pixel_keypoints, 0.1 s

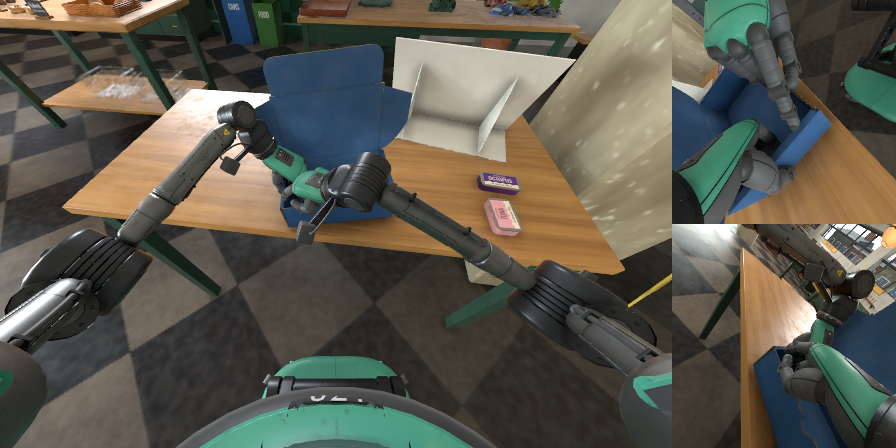R -56 -29 502, -3 41 91, -76 -60 24, 0, tips 33 78 95, 30 115 119, 5 40 64, -10 38 59, -22 38 55. L -120 -78 597, -15 49 86, -98 -20 -5, 2, tips 16 -34 124, 16 -56 124, 6 -45 64, -10 -43 57, -22 -42 52. Base. Head 0 46. Camera 1263, 0 -58 -81

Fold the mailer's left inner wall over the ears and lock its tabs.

R469438532480488521473482523t500500501i498473507m500500500r500499500l500500500 L453407505452455504458456503t500498500m500500500r500500500l501500500 B500500500
